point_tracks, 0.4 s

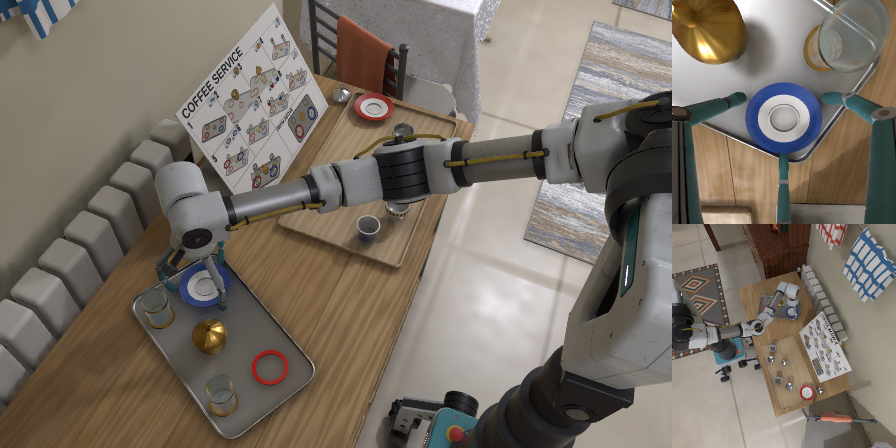R -264 121 1175, -5 60 80, -63 -64 44, 113, tips 0 -63 199, 55 32 200, -55 31 200. Base. Camera 1049, 5 -60 -80
0: (196.0, 249.4, 1.079)
1: (222.2, 306.1, 1.146)
2: (187.1, 260.8, 1.204)
3: (0.000, -0.063, 0.199)
4: (0.055, 0.032, 0.200)
5: (-0.055, 0.031, 0.200)
base: (0.000, 0.000, 0.000)

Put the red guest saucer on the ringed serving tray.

0: (199.8, 236.5, 1.058)
1: (222.8, 295.8, 1.125)
2: (187.2, 248.6, 1.181)
4: (0.055, 0.032, 0.199)
